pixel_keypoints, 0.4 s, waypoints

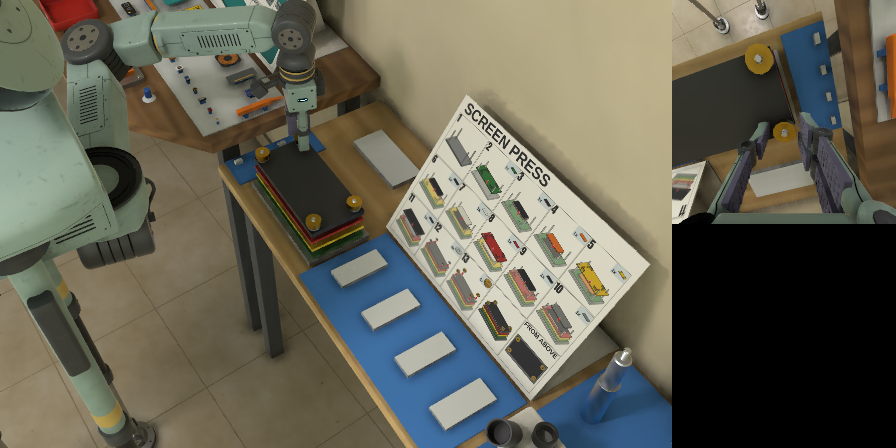R -67 -173 1440, 1 64 77, -23 -75 63, 36. Camera 1099, -1 -64 -77

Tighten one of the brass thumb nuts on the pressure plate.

R461283492469369495459345490
